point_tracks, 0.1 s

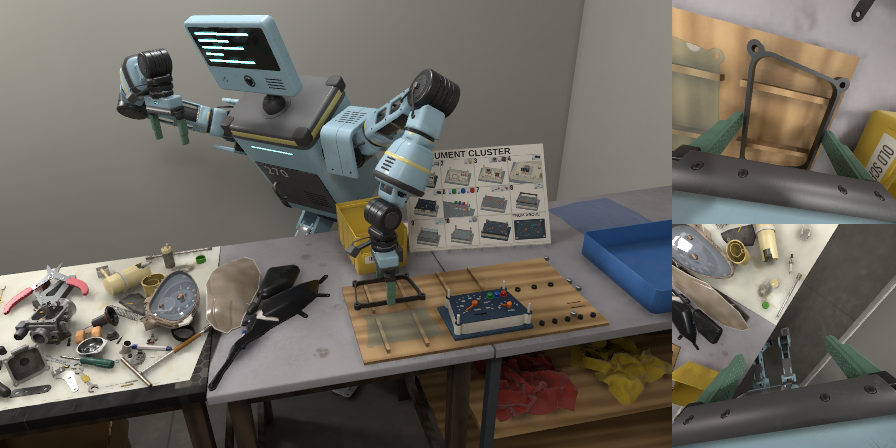R -475 -250 1468, 7 89 46, -81 -22 55, 110. L 128 163 1315, 8 88 46, -15 -45 88, 110. Base. Camera 792, -7 -89 -46
0: (161.3, 94.8, 1.414)
1: (185.1, 139.4, 1.432)
2: (156.8, 133.7, 1.504)
10: (382.9, 245.9, 1.260)
11: (378.8, 272.6, 1.372)
12: (390.6, 300.5, 1.258)
base: (0.000, 0.000, 0.000)

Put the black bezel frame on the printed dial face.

10: (383.0, 246.7, 1.261)
11: (378.8, 273.3, 1.373)
12: (390.6, 301.3, 1.258)
